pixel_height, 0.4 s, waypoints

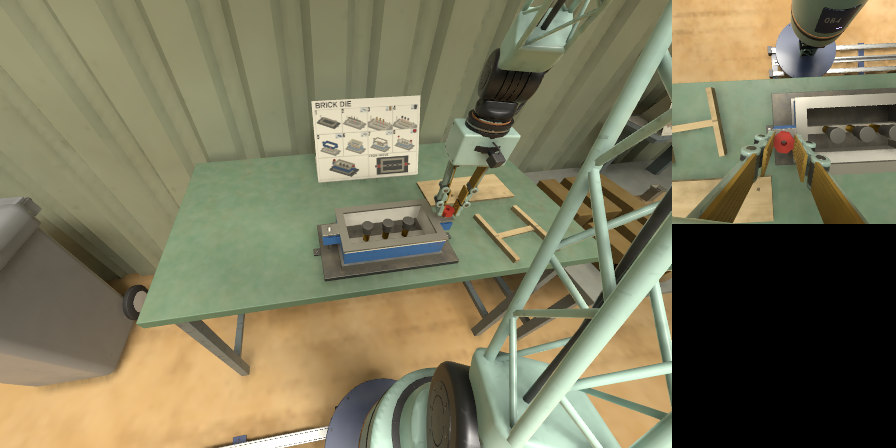R 327 502 521, 0 100 -1, -100 0 3, 36. Base. Head -11 48. Camera 648, 0 74 67, 100 0 0

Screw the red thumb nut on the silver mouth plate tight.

R448206145500499500514 B500500500
